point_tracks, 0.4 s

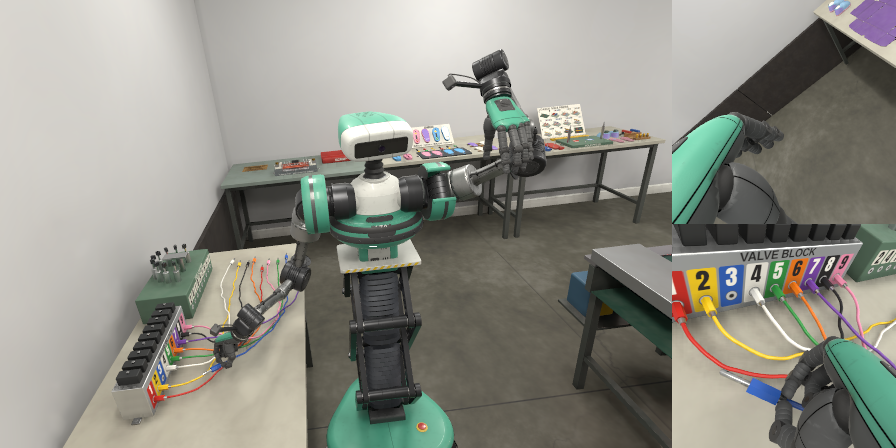R -352 445 1241, -11 99 11, -70 -16 69, 0, tips 18 39 106, 19 56 107, 6 45 63, -10 43 56, -22 42 51. L 365 -143 902, 9 91 41, -7 -40 91, 96, tips 15 12 123, 21 -106 124, 4 -106 125, -13 -107 122, -28 -104 102. Base. Camera 1766, -9 -91 -40
0: (224.9, 329.3, 1.228)
1: (223.5, 367.5, 1.234)
2: (220.2, 364.9, 1.248)
3: (0.018, 0.039, 0.106)
4: (0.019, 0.056, 0.107)
5: (0.006, 0.045, 0.063)
6: (-0.010, 0.043, 0.056)
7: (-0.022, 0.042, 0.051)
10: (500.8, 105.0, 0.853)
11: (485.8, 153.5, 0.955)
12: (508.6, 166.7, 0.849)
13: (0.015, 0.012, 0.123)
14: (0.021, -0.106, 0.124)
15: (0.004, -0.106, 0.125)
16: (-0.013, -0.107, 0.122)
17: (-0.028, -0.104, 0.102)
base: (0.000, 0.000, 0.000)

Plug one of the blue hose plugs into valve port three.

0: (211.0, 332.0, 1.231)
1: (207.2, 369.1, 1.243)
2: (206.0, 365.6, 1.260)
3: (0.020, 0.052, 0.098)
4: (0.022, 0.042, 0.099)
6: (-0.010, 0.043, 0.055)
7: (-0.021, 0.042, 0.051)
10: (500.9, 105.1, 0.853)
11: (485.8, 153.5, 0.955)
12: (508.6, 166.7, 0.849)
